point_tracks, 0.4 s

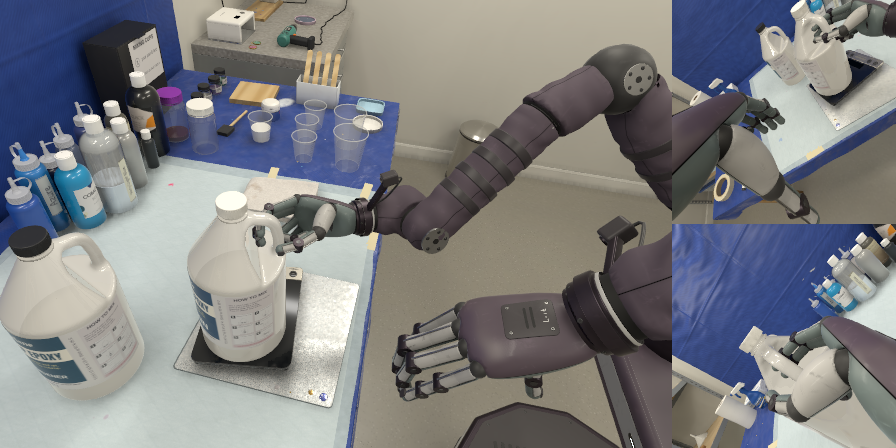R -93 26 623, -60 49 -63, -79 -44 42, 25, tips 15 22 140, 24 62 141, 6 61 140, -9 32 70, -23 32 62. L 143 162 443, -8 74 67, 98 18 -8, 114, tips 15 24 137, 21 -109 141, 4 -109 141, -13 -110 136, -28 -111 118. Camera 713, 8 -74 -67
0: (322.5, 203.9, 0.699)
1: (283.5, 247.7, 0.614)
2: (261.6, 233.8, 0.632)
3: (0.015, 0.022, 0.140)
4: (0.024, 0.062, 0.141)
5: (0.006, 0.061, 0.140)
6: (-0.009, 0.032, 0.070)
7: (-0.023, 0.032, 0.062)
10: (510.7, 307.6, 0.362)
11: (534.2, 388.5, 0.438)
12: (406.9, 362.7, 0.448)
13: (0.015, 0.024, 0.137)
14: (0.021, -0.109, 0.141)
15: (0.004, -0.109, 0.141)
16: (-0.013, -0.110, 0.136)
17: (-0.028, -0.111, 0.118)

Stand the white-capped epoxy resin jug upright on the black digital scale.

0: (324.1, 203.9, 0.699)
1: (292.4, 252.1, 0.608)
2: (257.0, 229.8, 0.639)
3: (0.015, 0.005, 0.139)
4: (0.024, 0.079, 0.140)
5: (0.006, 0.079, 0.140)
10: (511.1, 307.4, 0.362)
11: (534.3, 388.4, 0.438)
12: (407.1, 362.5, 0.448)
